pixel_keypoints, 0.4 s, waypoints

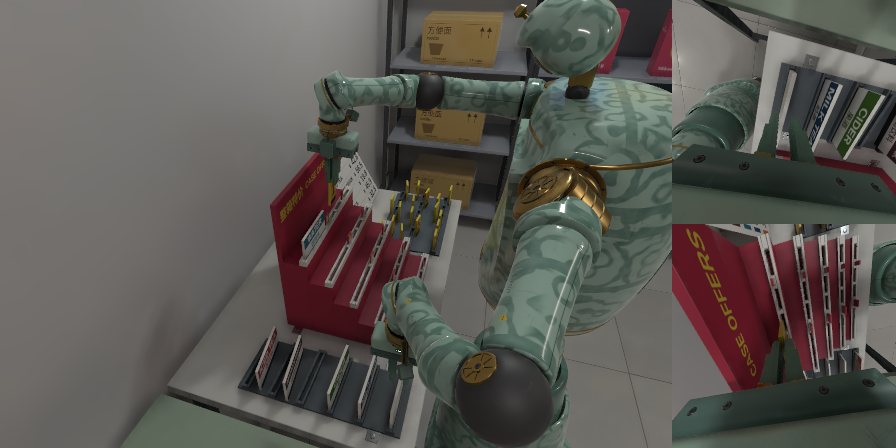R -9 -111 1010, -2 81 59, 94 21 -25, 5. L 127 301 824, 3 81 58, -94 -17 29, 16. Base. Camera 824, -3 -81 -58

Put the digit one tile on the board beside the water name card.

R496364503492431501499434503 B500500500
